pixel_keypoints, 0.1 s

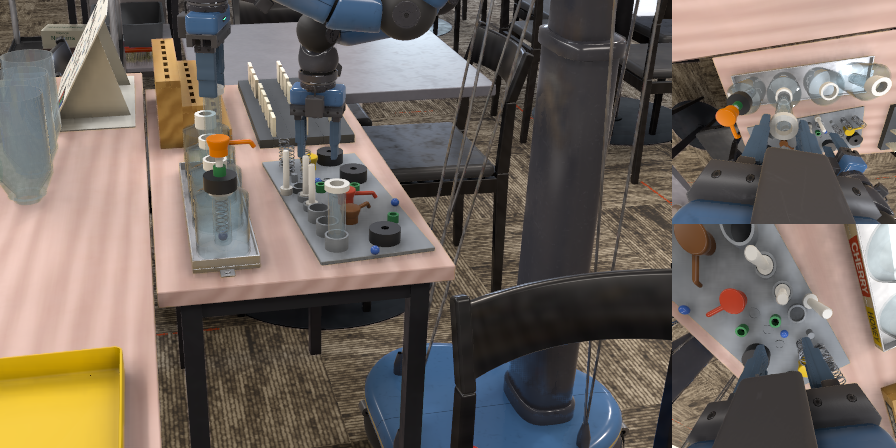R -33 -136 1728, -1 90 43, -99 -7 12, 51. L -199 -223 1497, -1 90 43, 12 -43 90, 39. Base. Camera 697, 1 -90 -43

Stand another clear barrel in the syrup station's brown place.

R481299501495392501468390500 L372183501380288499371302502 B500500500
